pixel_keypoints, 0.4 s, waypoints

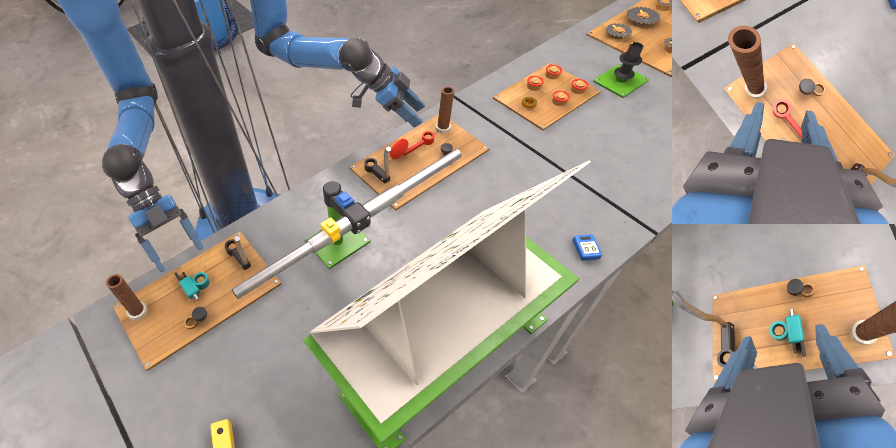R -335 67 1097, 46 86 21, -80 50 -33, 79. L 207 -283 1311, 73 52 45, -20 78 -59, 51. Base. Camera 973, -6 -61 -79

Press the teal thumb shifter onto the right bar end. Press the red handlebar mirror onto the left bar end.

R316476503365531502325567503 L549292503579351503582323503 B500500500
